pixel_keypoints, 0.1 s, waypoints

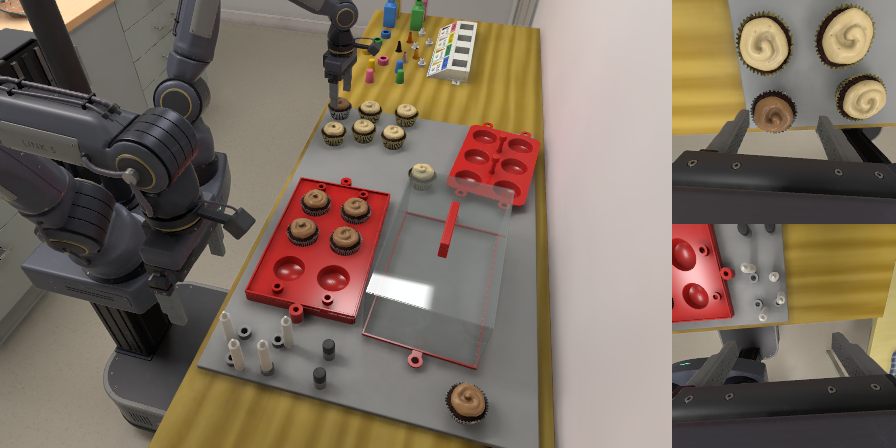R -188 77 667, 0 69 72, -26 70 -67, 110. L 13 -351 1320, 0 70 72, -39 66 -64, 79. Base. Camera 800, 0 -69 -72

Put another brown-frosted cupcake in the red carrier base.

R343492500 L504240510497316510511289509 B500500500
